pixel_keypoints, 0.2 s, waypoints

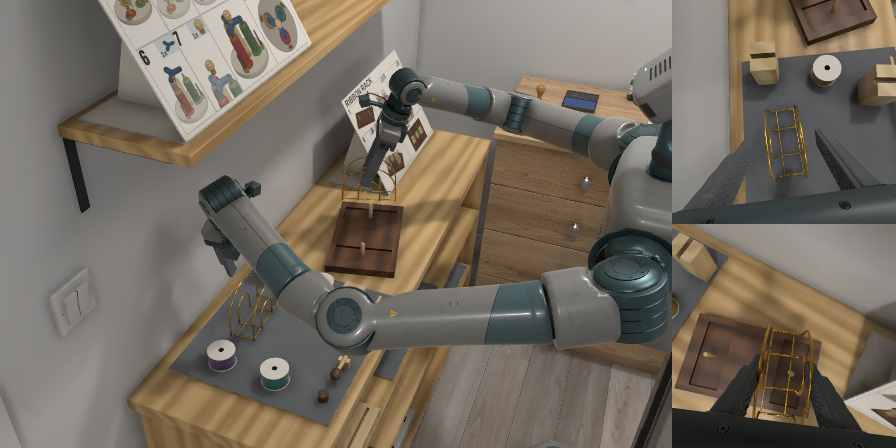R 79 -126 1776, -34 75 56, 7 -58 81, 58. L -179 107 1484, 11 59 80, 94 20 -28, 86. Base. Camera 1894, 0 -82 -57

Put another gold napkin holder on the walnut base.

R551376520530441523533421518 L403526500438582500393565500 B500500500
